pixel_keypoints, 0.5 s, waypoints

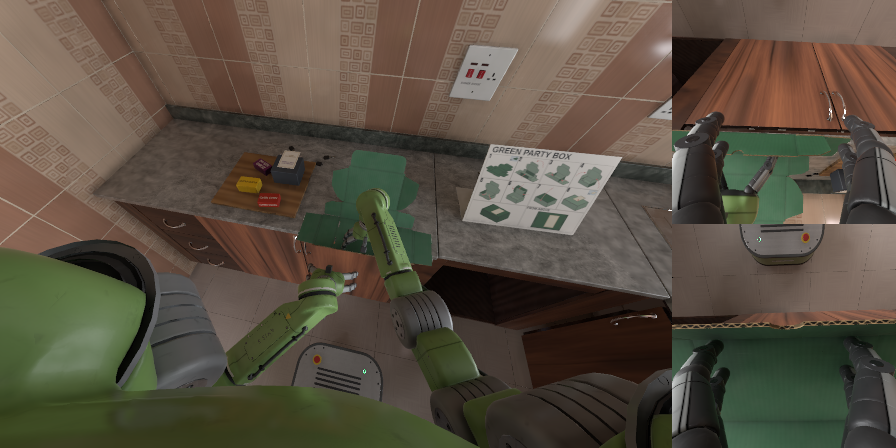R 103 83 832, 0 56 83, -98 -18 12, 126, tips 18 -74 146, 18 74 147, -18 74 147, -18 -74 146. L -13 165 718, 10 4 99, -98 -16 11, 126, tips 18 74 146, 18 -74 147, -18 -74 147, -18 74 147. Base. Head 12 56. Camera 1644, 0 -56 -83

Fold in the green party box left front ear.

R545487525t500500500i500499500m500499500r500500500 L486538591466555553508567552t500500500i500499500m500500500r500500500 E499500
